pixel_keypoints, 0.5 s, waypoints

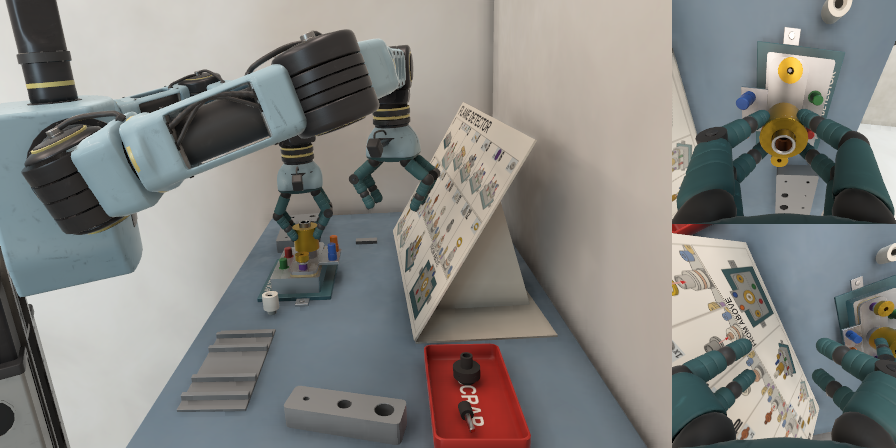R 100 -32 898, 8 95 31, -91 -6 42, 61, tips 19 -38 120, 19 38 120, -19 38 120, -19 -39 120. L -58 12 1018, 8 95 31, -100 8 1, 26, tips 20 20 129, 19 -22 130, -19 -21 130, -19 20 130. Base. Camera 423, -8 -95 -31

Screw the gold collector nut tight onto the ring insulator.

R555364500584472499535469501t500500500i500500500m500500500r500500500 L462415499462505508476509490t498474487i501542474m502540475r502459474 B500500500
